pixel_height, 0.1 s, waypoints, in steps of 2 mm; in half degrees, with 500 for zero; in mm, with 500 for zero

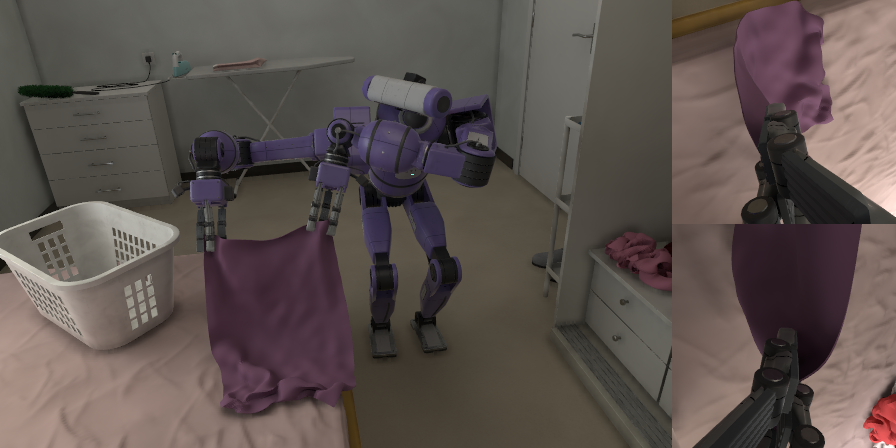R -363 596 1160, -1 87 -50, 8 -50 -86, 0. L -77 580 1190, -28 88 -38, 8 -38 -92, 0. Camera 1375, -3 43 90, 100 7 0

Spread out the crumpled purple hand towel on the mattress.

R217253359500500500501 L321235368518502509500
